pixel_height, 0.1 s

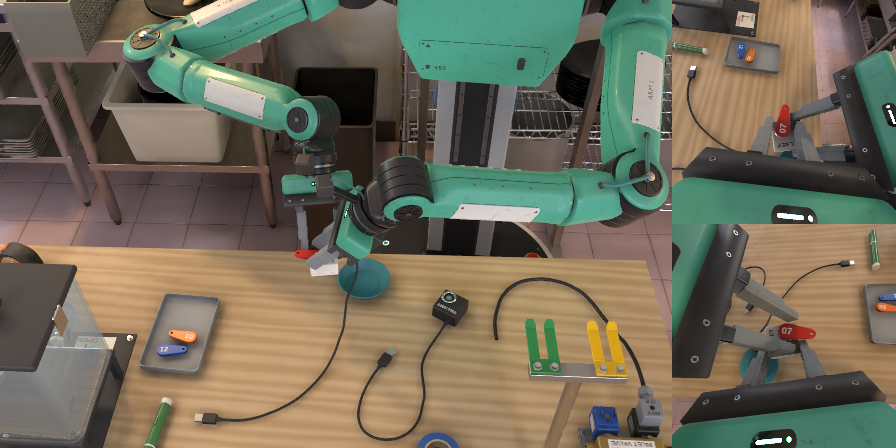R -61 890 791, 4 79 -62, -100 0 -7, 44. L -66 871 764, -62 77 13, 19 -1 98, 32. Camera 1005, -3 73 69, 100 4 0

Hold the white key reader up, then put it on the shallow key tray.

R321246114500500500490 L317251135
